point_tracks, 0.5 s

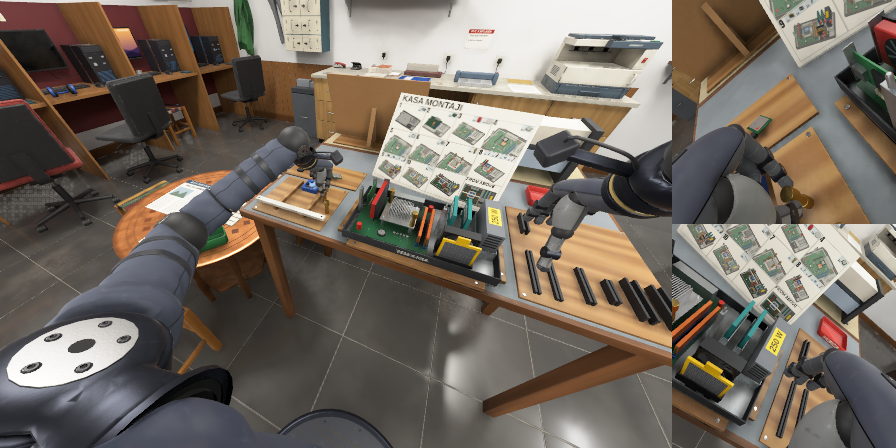R 332 22 367, 0 73 68, 44 -61 66, 96, tips 15 -12 123, 21 106 124, 4 106 125, -13 107 122, -28 104 102. L -38 -108 721, 1 73 68, -42 62 -66, 4, tips 15 -34 124, 16 -60 125, 7 -45 63, -10 -42 56, -22 -42 51. Base. Camera 1262, 0 -73 -68
0: (595.5, 171.4, 0.286)
1: (544.0, 262.3, 0.329)
2: (532.6, 215.8, 0.406)
3: (0.015, -0.012, 0.123)
4: (0.021, 0.106, 0.124)
5: (0.004, 0.106, 0.125)
6: (-0.013, 0.107, 0.122)
7: (-0.028, 0.104, 0.102)
10: (321.2, 154.4, 0.639)
11: (321.6, 191.4, 0.713)
12: (324.9, 187.6, 0.729)
13: (0.015, -0.034, 0.124)
14: (0.016, -0.060, 0.125)
15: (0.007, -0.045, 0.063)
16: (-0.010, -0.042, 0.056)
17: (-0.022, -0.042, 0.051)
base: (0.000, 0.000, 0.000)

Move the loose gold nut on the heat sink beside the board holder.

0: (595.3, 171.4, 0.286)
1: (543.9, 262.2, 0.329)
2: (532.5, 215.8, 0.406)
10: (321.3, 154.6, 0.640)
11: (321.0, 192.3, 0.711)
12: (325.6, 186.9, 0.732)
13: (0.015, -0.027, 0.124)
14: (0.015, -0.067, 0.125)
15: (0.007, -0.044, 0.068)
16: (-0.010, -0.042, 0.059)
17: (-0.022, -0.041, 0.052)
